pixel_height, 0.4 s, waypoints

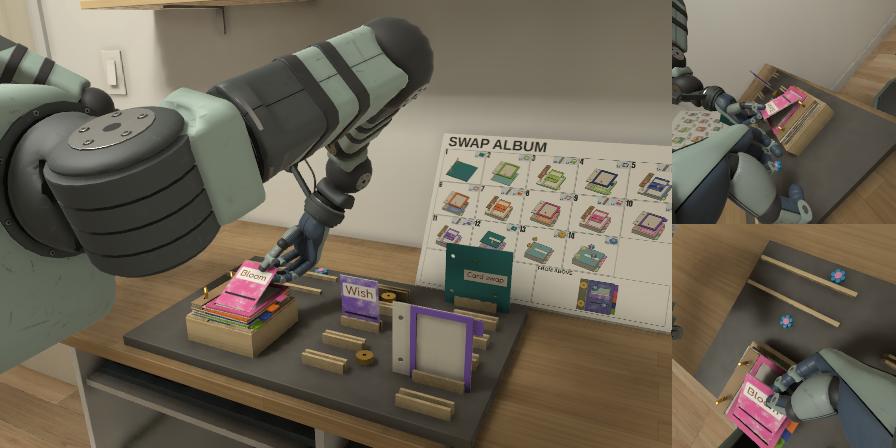R -120 356 818, -79 41 -44, 14 84 52, 0, tips 13 33 105, 18 43 105, 3 42 105, -11 40 103. L -278 345 900, 0 100 0, -88 0 47, 24, tips 13 -14 91, 14 -64 91, 5 -36 62, -8 -34 55. Base. Camera 470, -1 33 94, 100 3 0

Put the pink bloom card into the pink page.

R266270111498500496500t500512496i499492497m500498499r500498499 L178245125500500500501t500500500i500500500m500499499r500500500 B500500500
